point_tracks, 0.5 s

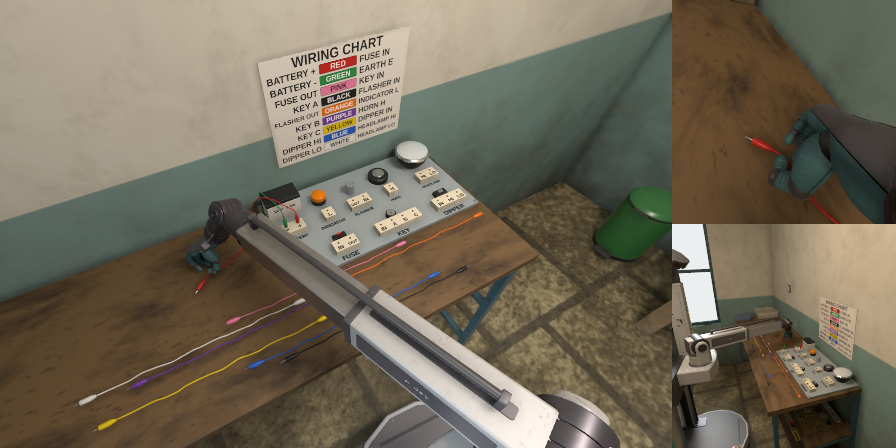R -373 141 968, 6 87 48, -94 -11 33, 4, tips 18 31 104, 18 64 105, 6 36 87, -9 32 78, -18 32 70. Base. Camera 841, -3 -65 -76
0: (194.8, 236.2, 0.910)
1: (209.3, 272.4, 0.964)
2: (202.5, 271.0, 0.972)
3: (0.018, 0.031, 0.104)
4: (0.018, 0.064, 0.105)
5: (0.006, 0.036, 0.087)
6: (-0.009, 0.032, 0.078)
7: (-0.018, 0.032, 0.070)
base: (0.000, 0.000, 0.000)

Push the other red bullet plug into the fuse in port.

0: (192.2, 246.7, 0.905)
1: (205.6, 282.1, 0.962)
2: (198.7, 280.4, 0.969)
3: (0.017, 0.030, 0.104)
6: (-0.009, 0.031, 0.077)
7: (-0.018, 0.032, 0.071)
